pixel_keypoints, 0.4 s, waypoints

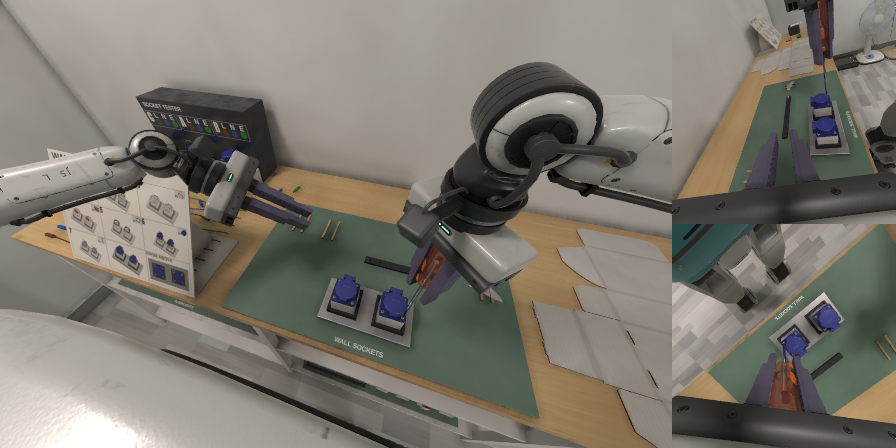R 136 99 354, 0 67 74, -40 -68 61, 25. L -67 -13 461, 83 37 41, -12 84 -52, 20. Base. Camera 546, 0 -68 -74

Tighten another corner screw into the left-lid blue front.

R611527520581601539585586493 L409452501 B500500500
